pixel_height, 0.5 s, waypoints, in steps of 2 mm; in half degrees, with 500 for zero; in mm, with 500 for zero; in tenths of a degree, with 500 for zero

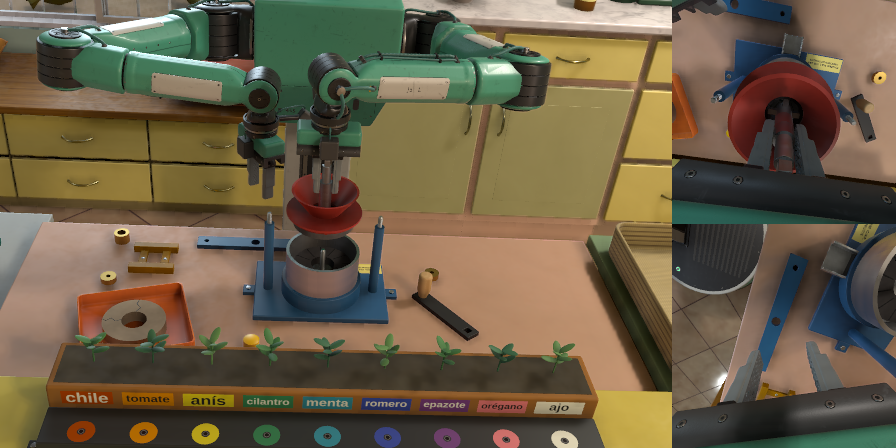R -97 852 1393, 0 100 -1, 54 -1 -84, 50. L 31 759 1253, 0 100 1, 100 0 3, 22. Base. Camera 1791, 4 56 83, 100 -6 0

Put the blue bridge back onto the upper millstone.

R255210434501542500500 L323210488500500500478
